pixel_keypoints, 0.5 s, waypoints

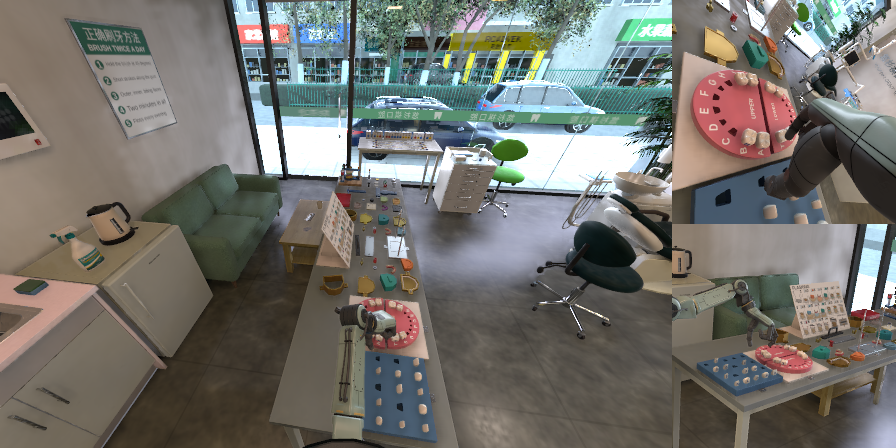R 166 432 873, 13 89 45, 77 -37 52, 45, tips 20 9 148, 20 95 141, 8 52 89, -13 49 80. Base. Head 5 36. Camera 939, 0 -81 -59

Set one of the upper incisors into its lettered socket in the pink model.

R547651468543689477552681456t502520481i502486489m500500500r500500499 B500500500
